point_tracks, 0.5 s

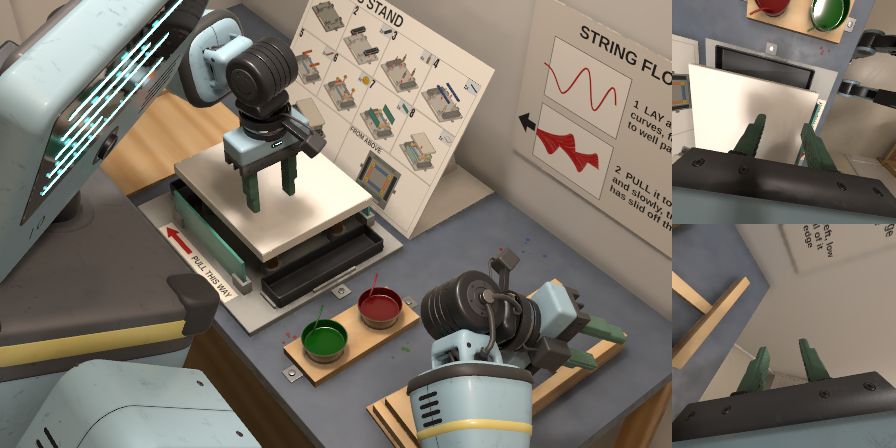R 318 149 1053, 86 27 43, 49 -68 -55, 42. L -93 -43 1252, 0 72 69, -80 42 -44, 50. Base. Camera 995, -1 -72 -69
0: (522.4, 324.9, 1.001)
1: (582.2, 361.8, 1.070)
2: (615.8, 330.9, 1.036)
10: (265.2, 126.1, 1.170)
11: (249.7, 203.1, 1.237)
12: (290.0, 183.4, 1.268)
base: (0.000, 0.000, 0.000)

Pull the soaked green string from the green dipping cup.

0: (522.9, 324.8, 1.000)
1: (582.8, 361.7, 1.069)
2: (616.3, 330.8, 1.036)
10: (285.5, 153.9, 1.142)
11: (264.6, 225.2, 1.218)
12: (313.0, 215.6, 1.232)
